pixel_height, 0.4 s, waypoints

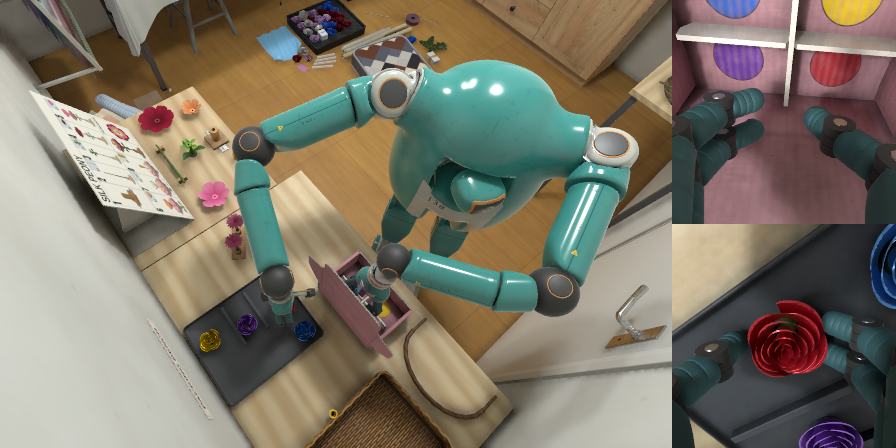R -72 1028 240, 1 100 1, 14 1 -99, 48, tips 0 -33 146, 12 32 147, -12 31 147. L 122 959 240, -20 97 -12, 64 3 -77, 26, tips 0 22 146, 12 -21 147, -12 -21 147. Base. Camera 1050, 6 90 43, 100 -7 0

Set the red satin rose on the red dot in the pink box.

R283303038500500500484t500504499i500497499m500498499 L358300091500500500501t500500500i500501500m500501500 B500500500
